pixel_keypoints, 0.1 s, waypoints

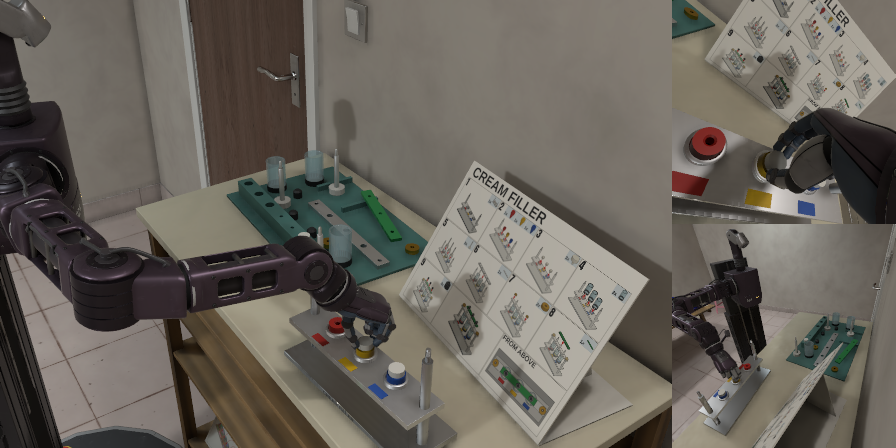R 48 181 1132, 1 85 52, 95 -18 27, 19, tips 12 22 105, 20 54 105, 5 54 105, -9 36 47, -18 35 42. Base. Camera 862, -1 -85 -52

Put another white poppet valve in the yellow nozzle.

R530580501521674503537669499t500502500i500499500m500499500r500500500l500499501 B500500500
